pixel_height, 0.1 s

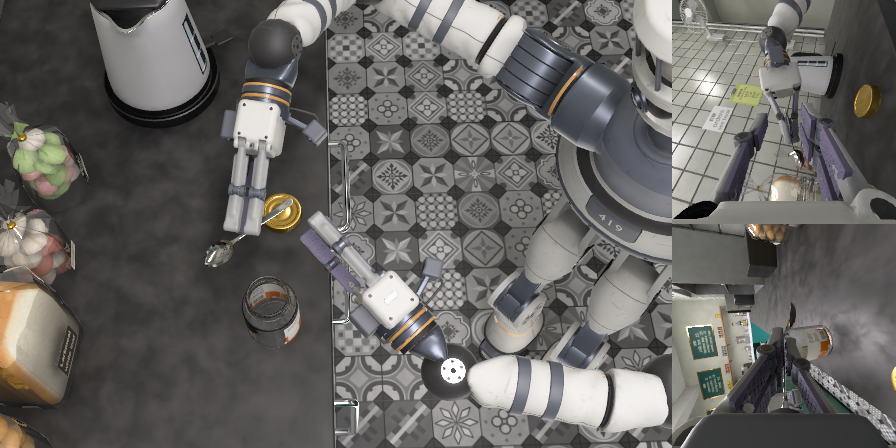R -132 895 467, -17 37 -92, 5 93 36, 2. L -33 890 448, -66 -19 72, -5 98 21, 40. Camera 1024, -2 89 46, 100 2 0

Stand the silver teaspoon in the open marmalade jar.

R243220129500500500498 L312233129525501473500
